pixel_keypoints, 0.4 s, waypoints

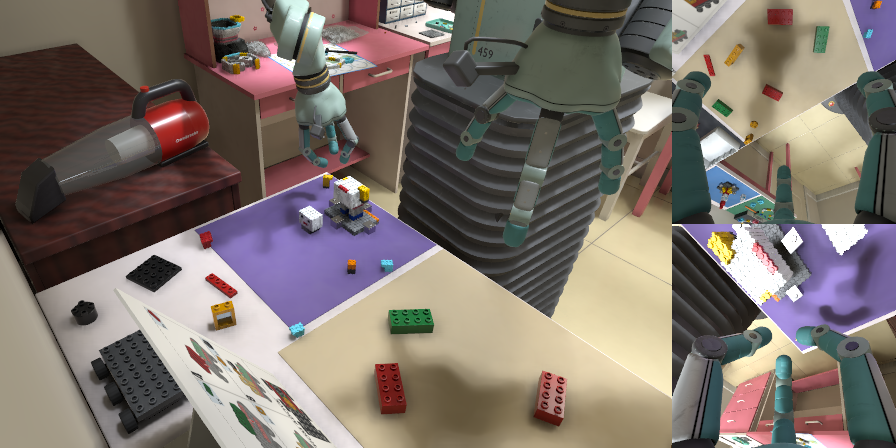R -6 -132 941, 21 69 69, -84 -22 49, 28, tips 0 -22 146, 19 11 147, -19 11 147. L 188 -39 477, -2 79 61, -57 -51 64, 142, tips 0 82 147, 71 -41 147, -71 -41 147. Base. Camera 577, 2 -79 -61

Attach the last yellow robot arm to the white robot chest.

R451326575495390555472406547t500500501i500499500m500500500 L729257500629388500767503500 B500500500
